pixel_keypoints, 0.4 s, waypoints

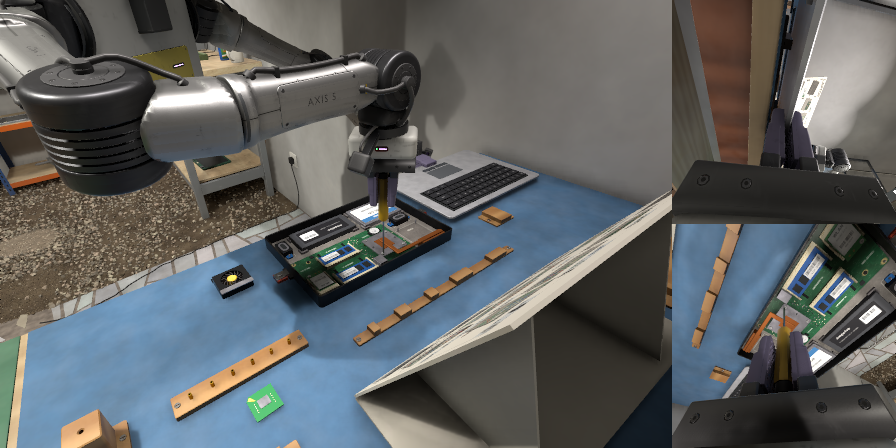R 75 -46 564, 7 84 54, -98 -6 21, 16. L 244 -154 943, 55 42 -72, -6 -84 -54, 5. Base. Camera 406, -7 -84 -54

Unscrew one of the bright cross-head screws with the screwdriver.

R548346505552455519543460491 L560393500591407502590416497 B500500500
